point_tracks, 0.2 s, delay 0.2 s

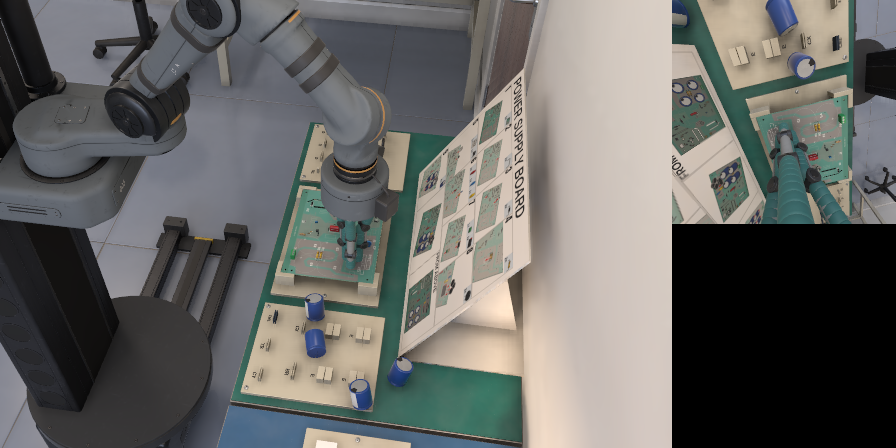R 26 54 1211, -1 67 74, -94 25 -24, 6. Base. Camera 1775, 0 -68 -73
0: (352.7, 205.3, 1.122)
1: (358.1, 253.6, 1.214)
2: (343.4, 257.8, 1.208)
base: (0.000, 0.000, 0.000)

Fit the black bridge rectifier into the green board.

0: (352.7, 205.3, 1.122)
1: (362.4, 252.4, 1.216)
2: (339.2, 259.0, 1.206)
